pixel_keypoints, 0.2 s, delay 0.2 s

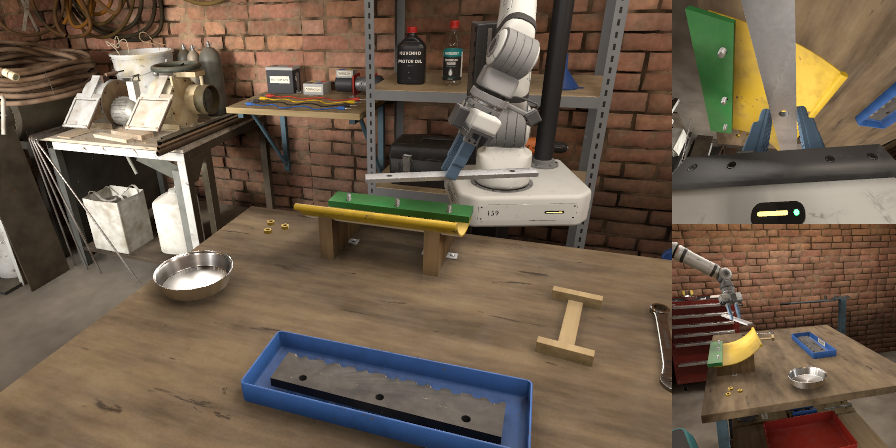R 215 -103 959, -38 83 40, 0 43 -90, 30. Base. Camera 529, -4 -90 -43

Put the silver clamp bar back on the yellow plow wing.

R608346548581421550578430568 B500500500
